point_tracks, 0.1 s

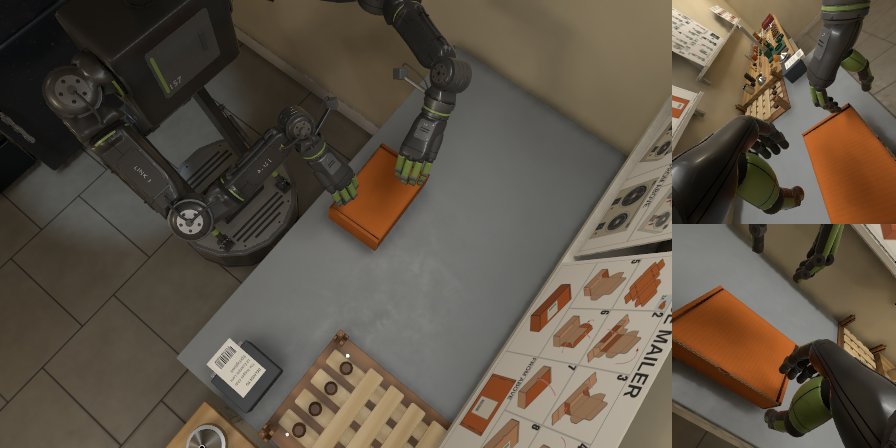R 4 -97 1131, -3 32 95, 80 58 -17, 50, tips 15 14 125, 21 79 125, 4 79 125, -12 80 122, -27 82 109. L 169 -135 1060, 3 46 89, 51 -77 38, 53, tips 15 -13 124, 21 -80 126, 4 -81 125, -13 -81 122, -27 -83 110. Base. Camera 1982, 3 -32 -95
0: (338.4, 161.9, 1.017)
1: (325.3, 175.7, 1.137)
2: (347.9, 191.7, 1.125)
3: (0.015, 0.014, 0.125)
4: (0.021, 0.079, 0.125)
5: (0.004, 0.079, 0.125)
6: (-0.012, 0.080, 0.122)
7: (-0.027, 0.082, 0.109)
10: (415.1, 131.4, 0.953)
11: (415.5, 153.2, 1.074)
12: (401.4, 176.0, 1.046)
13: (0.015, -0.013, 0.124)
14: (0.021, -0.080, 0.126)
15: (0.004, -0.081, 0.125)
16: (-0.013, -0.081, 0.122)
17: (-0.027, -0.083, 0.110)
base: (0.000, 0.000, 0.000)

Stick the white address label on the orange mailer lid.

0: (337.8, 162.5, 1.016)
1: (324.8, 176.3, 1.136)
2: (347.4, 192.3, 1.124)
5: (0.004, 0.080, 0.125)
6: (-0.012, 0.081, 0.122)
10: (414.4, 131.9, 0.952)
11: (414.8, 153.7, 1.073)
12: (400.6, 176.6, 1.045)
14: (0.021, -0.081, 0.126)
base: (0.000, 0.001, 0.000)
